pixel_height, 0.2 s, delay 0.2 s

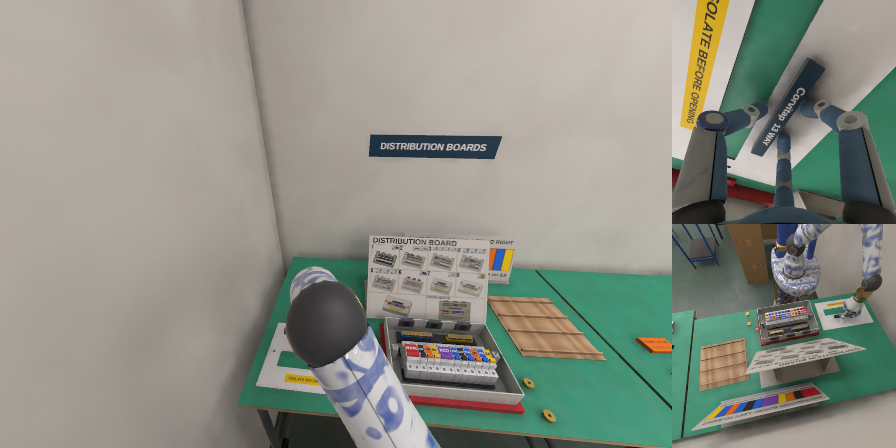R -53 697 425, -2 100 0, 10 0 99, 43, tips 0 -30 147, 26 15 147, -26 15 147. Base. Camera 720, 0 51 86, 100 0 0

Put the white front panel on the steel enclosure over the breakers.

R319342020500500500488t500509500i492496500m507496500
